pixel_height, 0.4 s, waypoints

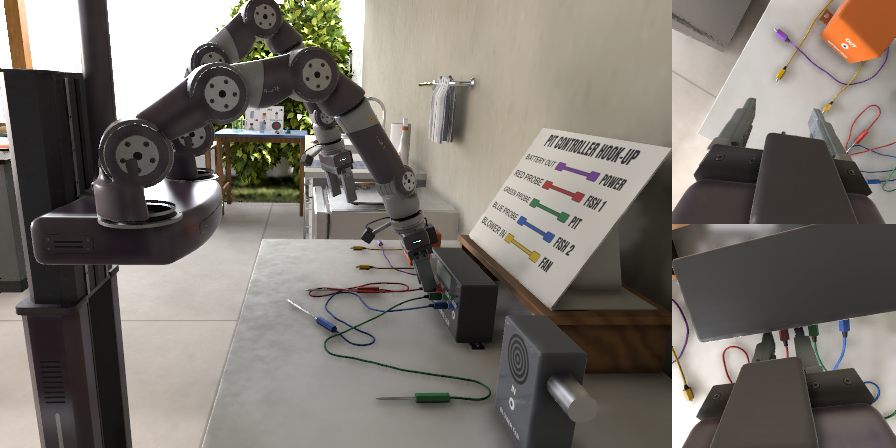R 201 381 983, 35 94 3, 6 0 -100, 30. L 28 273 1337, 26 96 14, 47 0 -88, 77. Base. Camera 444, 1 26 97, 100 -3 0

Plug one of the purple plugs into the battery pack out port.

R413263112499507505500 L357204137502454499453 B500500500
